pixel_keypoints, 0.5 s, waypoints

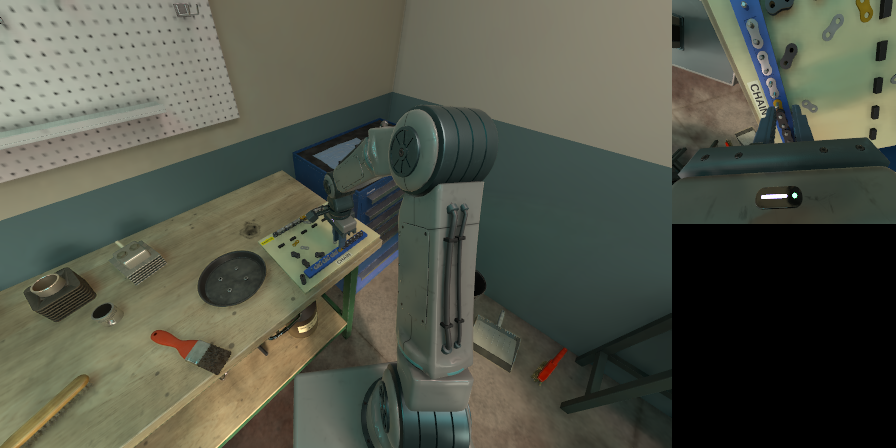R 10 54 778, 0 71 70, -54 -59 60, 21. Base. Camera 643, 0 -72 -70

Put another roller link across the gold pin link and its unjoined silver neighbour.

R481494481483539486483530479 B500500500
